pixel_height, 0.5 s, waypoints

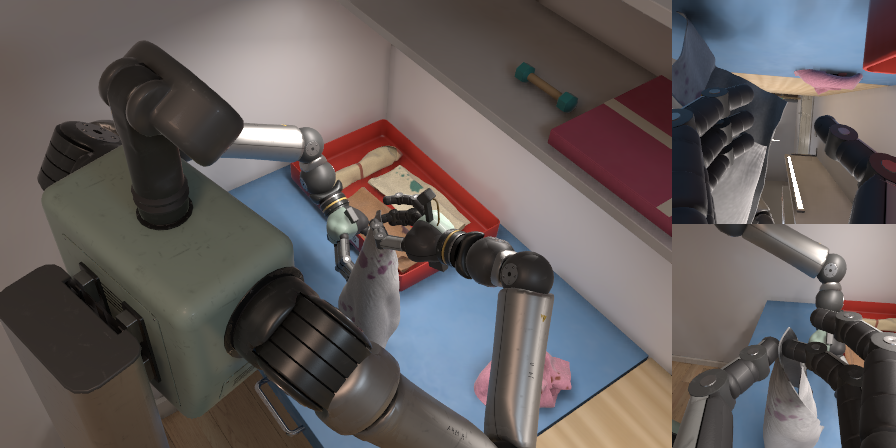R 85 968 922, -67 32 67, 70 -3 72, 0, tips 0 -11 145, 23 30 147, 0 5 143, -23 30 147. L 85 1237 1038, 51 45 -74, 82 1 57, 50, tips 0 35 145, 23 -33 147, 0 -33 147, -23 -33 146. Base. Camera 1349, 0 73 69, 100 -1 0

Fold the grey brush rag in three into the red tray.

R381221381t500504498i500500500m500492496r500501501 L380275111497508498487t500493500i500508500m500508500r500507500 B500500500
